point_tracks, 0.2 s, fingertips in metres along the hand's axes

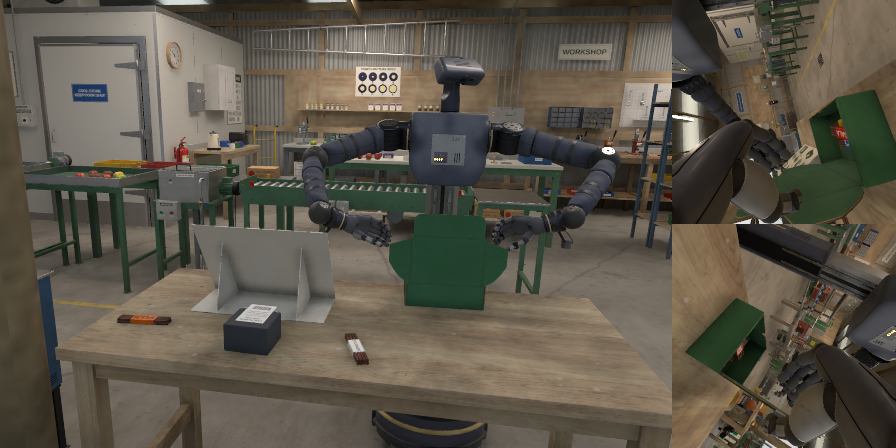R 148 61 1561, 80 45 -39, 46 -6 88, 40, tips 15 19 125, 21 75 125, 4 74 125, -13 75 122, -27 77 109. L 536 66 1563, -80 55 -26, 48 30 -82, 38, tips 15 -20 124, 21 -73 125, 4 -74 125, -12 -74 121, -28 -76 110. Base. Camera 611, 2 -97 -23
0: (350.8, 224.9, 1.608)
1: (377.8, 242.9, 1.534)
2: (384.9, 241.1, 1.587)
3 thumb: (0.015, 0.019, 0.125)
4 index: (0.021, 0.075, 0.125)
5 middle: (0.004, 0.074, 0.125)
6 ring: (-0.013, 0.075, 0.122)
7 little: (-0.027, 0.077, 0.109)
10: (528.6, 223.1, 1.595)
11: (509.8, 246.7, 1.539)
12: (495.8, 240.6, 1.587)
13 thumb: (0.015, -0.020, 0.124)
14 index: (0.021, -0.073, 0.125)
15 middle: (0.004, -0.074, 0.125)
16 ring: (-0.012, -0.074, 0.121)
17 little: (-0.028, -0.076, 0.110)
base: (0.000, 0.000, 0.000)

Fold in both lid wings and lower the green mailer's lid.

0: (350.8, 224.9, 1.608)
1: (377.8, 242.9, 1.535)
2: (384.9, 241.1, 1.587)
3 thumb: (0.015, 0.020, 0.125)
5 middle: (0.004, 0.075, 0.125)
6 ring: (-0.013, 0.076, 0.122)
10: (535.7, 227.3, 1.572)
11: (513.8, 247.9, 1.516)
12: (501.0, 243.2, 1.569)
13 thumb: (0.015, -0.021, 0.124)
